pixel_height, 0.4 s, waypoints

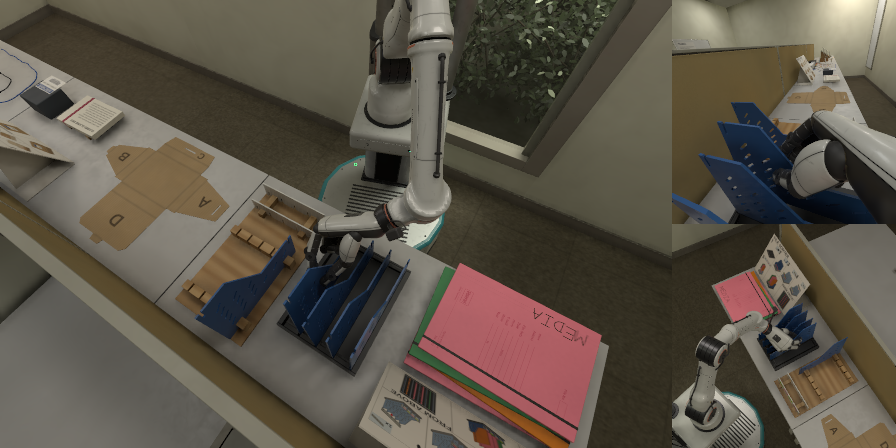R -71 713 276, -38 73 -57, -86 -5 51, 0, tips 21 55 176, 34 76 178, 9 74 177, -15 61 80, -31 59 72. Base. Camera 874, -4 86 50, 100 5 0

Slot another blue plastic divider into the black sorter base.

R319278151502500499501t498512496i499495498m499493497r500500500l501499500 B500500500
